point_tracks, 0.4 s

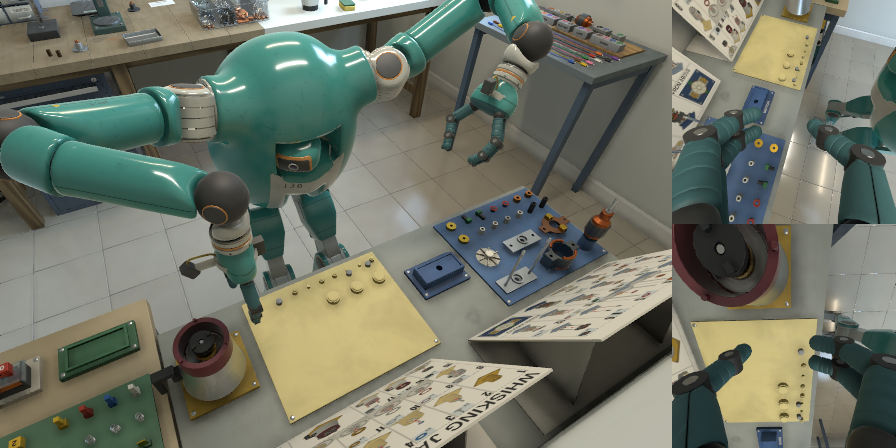R -159 129 691, -3 70 72, -49 -63 60, 61, tips 0 -45 145, 12 33 135, -12 33 134. L 258 -151 802, -49 83 25, -67 -55 50, 50, tips 0 34 146, 12 -33 147, -12 -33 147. Base. Camera 709, 1 -69 -72
0: (234.5, 252.0, 0.605)
1: (253.5, 313.5, 0.667)
2: (237.4, 279.2, 0.715)
3: (0.000, -0.045, 0.145)
4: (0.012, 0.033, 0.135)
5: (-0.012, 0.033, 0.134)
10: (495.5, 95.8, 0.772)
11: (446.9, 141.8, 0.820)
12: (475.3, 157.2, 0.785)
13: (0.000, 0.034, 0.146)
14: (0.012, -0.033, 0.147)
15: (-0.012, -0.033, 0.147)
base: (0.000, 0.000, 0.000)

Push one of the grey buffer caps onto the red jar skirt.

0: (267.2, 254.6, 0.695)
1: (278.1, 302.4, 0.766)
2: (268.7, 283.4, 0.797)
3: (0.000, -0.029, 0.130)
4: (0.012, 0.017, 0.131)
5: (-0.012, 0.017, 0.131)
10: (495.5, 95.8, 0.772)
11: (446.9, 141.8, 0.820)
12: (475.3, 157.2, 0.784)
13: (0.000, 0.035, 0.145)
14: (0.012, -0.033, 0.146)
15: (-0.012, -0.033, 0.146)
